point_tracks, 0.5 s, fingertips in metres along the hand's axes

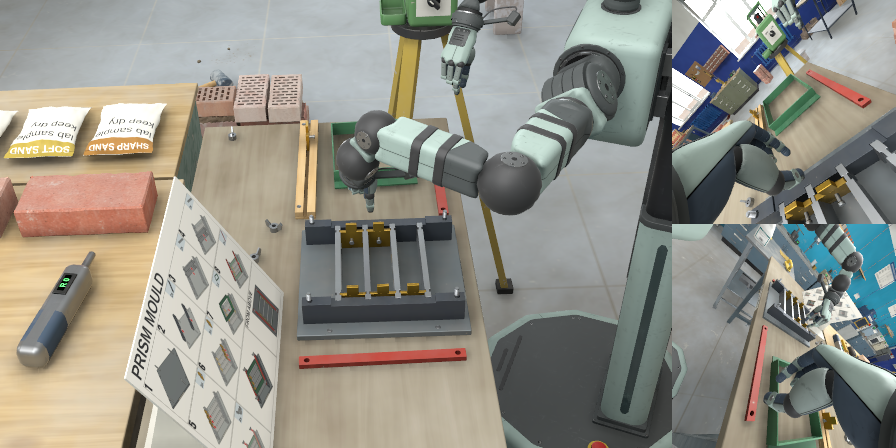R 254 -282 1796, 4 78 62, -50 56 -66, 8, tips 13 24 105, 13 54 105, 5 36 62, -8 34 55. L 59 -42 1599, 15 73 67, 14 65 -74, 12, tips 13 -24 104, 12 -59 106, 6 -37 60, -8 -34 53. Base. Camera 1065, -5 -78 -63
0: (461.6, 31.4, 1.721)
1: (461.7, 82.0, 1.805)
2: (456.1, 88.3, 1.787)
3 thumb: (0.013, 0.024, 0.105)
4 index: (0.013, 0.054, 0.105)
5 middle: (0.005, 0.036, 0.062)
6 ring: (-0.008, 0.034, 0.055)
10: (359.2, 148.0, 1.518)
11: (369.1, 205.4, 1.587)
12: (366.0, 194.3, 1.611)
13 thumb: (0.013, -0.024, 0.104)
14 index: (0.012, -0.059, 0.106)
15 middle: (0.006, -0.037, 0.060)
16 ring: (-0.008, -0.034, 0.053)
base: (0.000, 0.000, 0.000)

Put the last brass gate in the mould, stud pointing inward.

0: (461.4, 31.6, 1.721)
1: (461.5, 82.1, 1.805)
2: (456.0, 88.4, 1.787)
10: (342.9, 121.9, 1.581)
11: (352.8, 177.2, 1.652)
12: (344.6, 168.9, 1.673)
13 thumb: (0.013, -0.023, 0.104)
14 index: (0.013, -0.056, 0.105)
15 middle: (0.006, -0.037, 0.062)
16 ring: (-0.008, -0.033, 0.056)
